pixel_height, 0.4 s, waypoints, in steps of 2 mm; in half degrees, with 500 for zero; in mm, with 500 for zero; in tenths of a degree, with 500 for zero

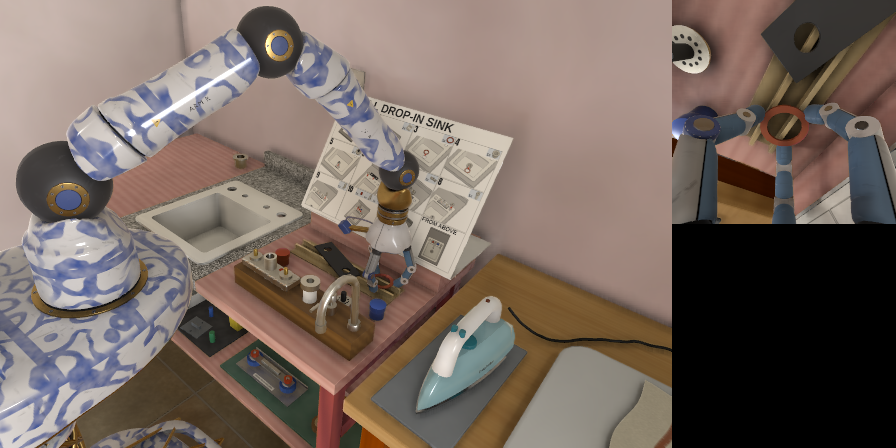R 135 591 779, -1 100 -1, 64 1 77, 45, tips 0 -30 147, 27 16 147, -26 15 147. Base. Camera 1340, 3 51 86, 100 -6 0

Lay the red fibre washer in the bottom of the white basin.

R382274380500500500485t500512496i487492495m515492494
